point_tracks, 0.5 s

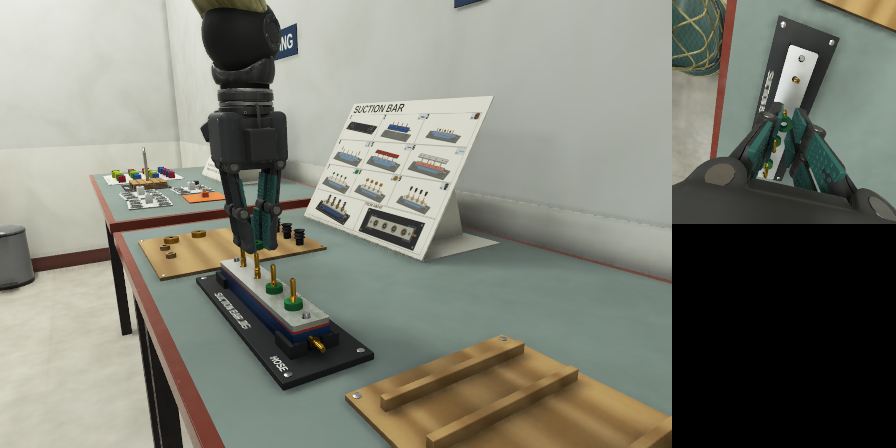R -102 12 556, 2 97 24, 86 -14 49, 14. Camera 1019, -2 -97 -24
0: (247.3, 134.8, 0.527)
1: (240.2, 234.7, 0.548)
2: (266.4, 230.6, 0.565)

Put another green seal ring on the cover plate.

0: (247.7, 142.5, 0.530)
1: (246.3, 240.7, 0.554)
2: (261.4, 238.2, 0.564)
